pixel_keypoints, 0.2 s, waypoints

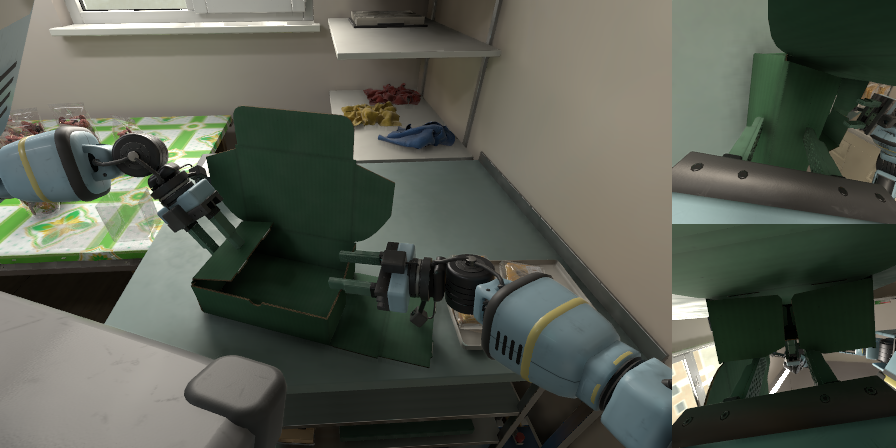R 10 80 589, -94 -6 34, -29 66 -69, 52. L -206 42 630, 56 75 35, 77 -31 -56, 56. Base. Camera 503, -1 -80 -61

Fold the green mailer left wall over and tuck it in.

R572587516511554521499602515 L351458489407528512381538507 B500500500
